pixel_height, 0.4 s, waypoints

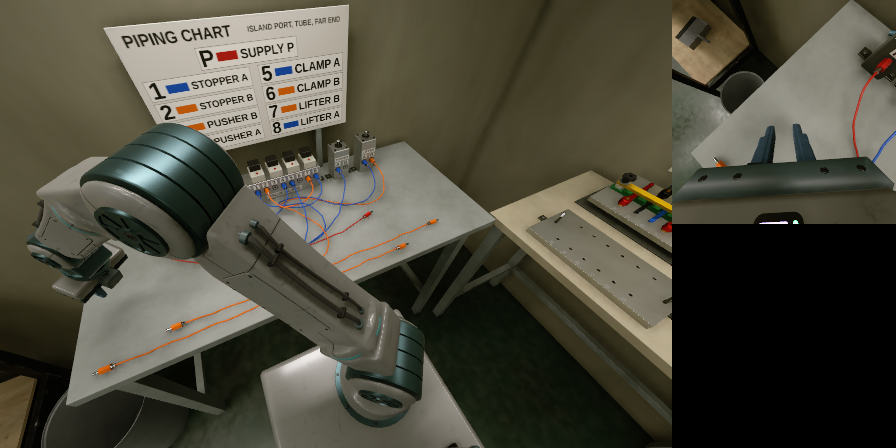R -527 541 278, -40 91 11, 26 -1 97, 24. Base. Head -24 49. Camera 638, 0 76 65, 100 0 0

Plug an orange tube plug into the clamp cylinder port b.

R095323093500448500500 B500500500
